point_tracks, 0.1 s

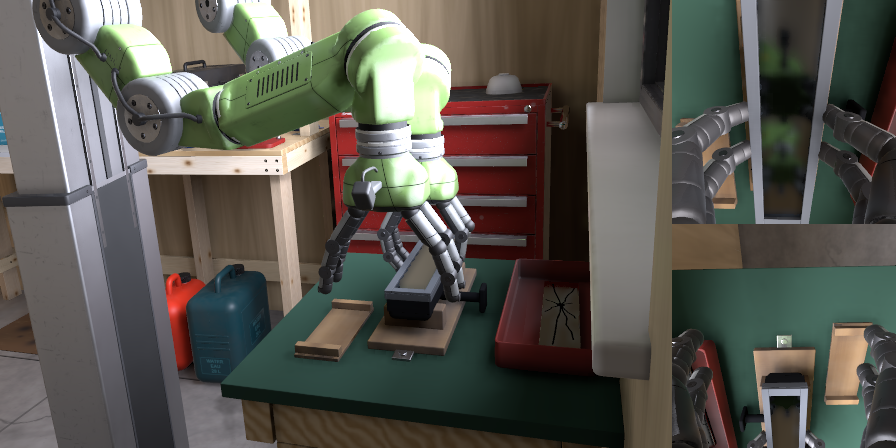R 63 65 773, 7 96 29, -94 -3 33, 126, tips 18 -74 146, 18 74 147, -18 74 147, -18 -74 146. L 128 51 958, 7 96 28, 94 3 -33, 53, tips 18 36 146, 18 -33 146, -18 -33 146, -18 36 146. Base. Camera 405, -7 -96 -29
0: (384.5, 178.1, 0.739)
1: (453.3, 283.4, 0.749)
2: (330.0, 276.2, 0.797)
3: (0.018, -0.074, 0.146)
4: (0.018, 0.074, 0.147)
5: (-0.018, 0.074, 0.147)
6: (-0.018, -0.074, 0.146)
10: (422.0, 177.0, 0.924)
11: (450.3, 260.3, 0.946)
12: (399.8, 257.9, 0.970)
13: (0.018, 0.036, 0.146)
14: (0.018, -0.033, 0.146)
15: (-0.018, -0.033, 0.146)
16: (-0.018, 0.036, 0.146)
base: (0.000, 0.000, 0.000)

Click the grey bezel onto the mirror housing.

0: (383.4, 177.7, 0.739)
1: (452.2, 282.9, 0.750)
2: (329.1, 275.8, 0.798)
3: (0.018, -0.075, 0.147)
10: (421.5, 176.3, 0.924)
11: (446.0, 259.4, 0.948)
12: (403.4, 257.5, 0.968)
13: (0.018, 0.037, 0.146)
14: (0.018, -0.033, 0.147)
15: (-0.018, -0.033, 0.147)
16: (-0.018, 0.036, 0.147)
